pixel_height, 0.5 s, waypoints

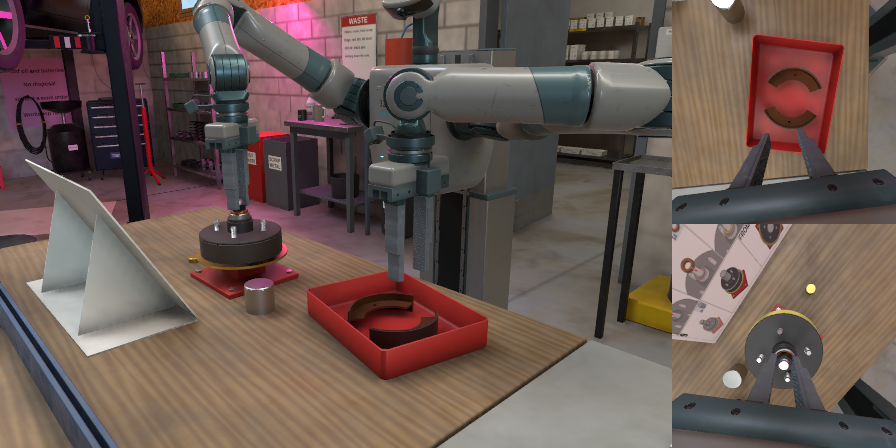R -210 268 1101, 0 100 0, 37 0 93, 26. L 104 300 783, 0 100 0, 73 0 68, 47. Camera 437, -1 28 96, 100 2 0

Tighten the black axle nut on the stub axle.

R238201169500495500514 L408267137
